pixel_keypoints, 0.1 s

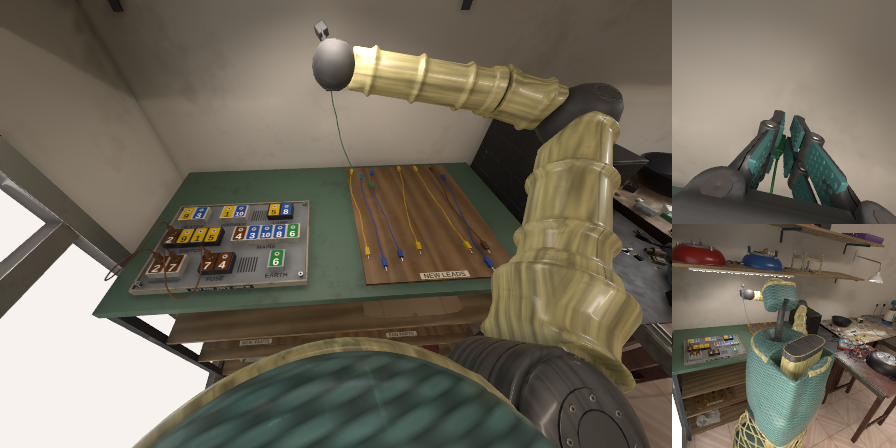R -18 -443 637, -6 -56 83, 100 -5 4, 11. Base. Head -22 46. Camera 528, 0 -69 -72

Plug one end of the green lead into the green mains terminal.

R472260506470265508477264507 B500500500 E501500
